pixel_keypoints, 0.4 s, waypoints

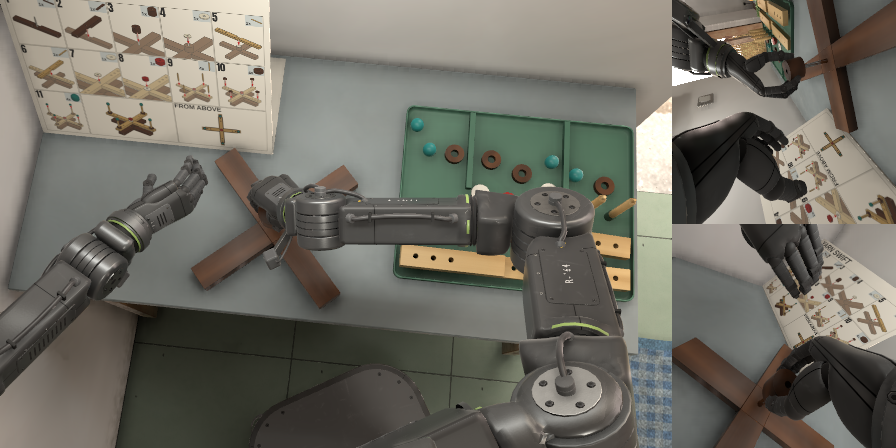R -109 -14 1061, -11 32 94, -63 -75 19, 30, tips 13 18 104, 18 59 105, 3 62 105, -11 56 102, -23 57 91. L -248 -72 1004, -14 -70 70, -99 15 -5, 49, tips 13 -8 104, 18 -70 106, 3 -70 105, -10 -71 102, -23 -73 91. Base. Camera 1130, 0 -25 -97

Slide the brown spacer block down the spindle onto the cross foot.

R434444506438498506425474504t500516496i500492498m500492498r501497500l500501500 L334511500315433500358423500t500500500i500500500m500500500r500500500 B500500500
